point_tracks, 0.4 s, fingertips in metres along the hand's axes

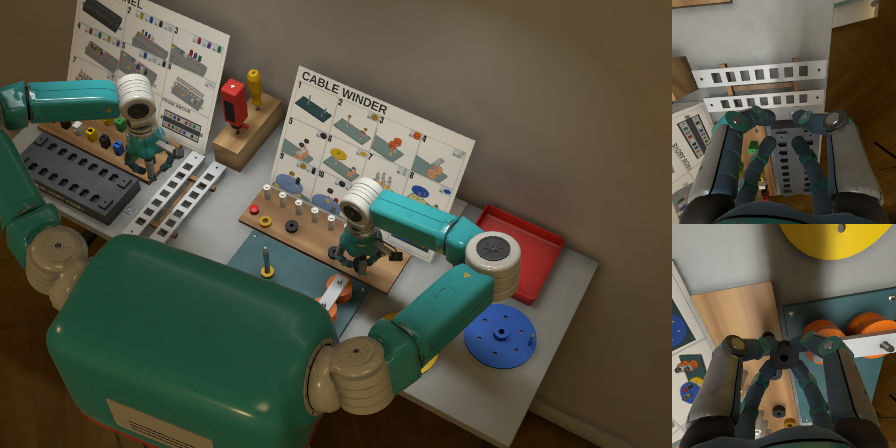R 50 80 1879, 0 58 82, -100 8 -6, 24, tips 0 -18 122, 18 0 122, 0 19 122, -19 0 122. L -384 -117 1894, -1 58 82, 18 80 -57, 28, tips 0 21 123, 21 0 123, 0 -21 123, -21 0 123. Base. Camera 1675, 1 -57 -82
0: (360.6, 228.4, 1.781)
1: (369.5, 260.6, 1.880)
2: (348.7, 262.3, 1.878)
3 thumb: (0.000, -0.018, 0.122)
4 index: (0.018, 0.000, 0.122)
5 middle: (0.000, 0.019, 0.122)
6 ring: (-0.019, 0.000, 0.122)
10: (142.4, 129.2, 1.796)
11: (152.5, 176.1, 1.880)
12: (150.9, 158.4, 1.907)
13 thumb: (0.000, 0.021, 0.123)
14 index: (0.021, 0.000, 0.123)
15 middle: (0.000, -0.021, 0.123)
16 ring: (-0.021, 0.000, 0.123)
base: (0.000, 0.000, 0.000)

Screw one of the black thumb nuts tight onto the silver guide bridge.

0: (340.0, 239.2, 1.754)
1: (345.9, 269.7, 1.856)
2: (333.1, 274.7, 1.849)
3 thumb: (0.000, -0.008, 0.118)
4 index: (0.005, 0.000, 0.116)
5 middle: (0.000, 0.005, 0.116)
6 ring: (-0.006, 0.000, 0.116)
10: (142.4, 129.1, 1.795)
11: (152.4, 176.0, 1.880)
12: (150.8, 158.3, 1.907)
13 thumb: (0.000, 0.020, 0.123)
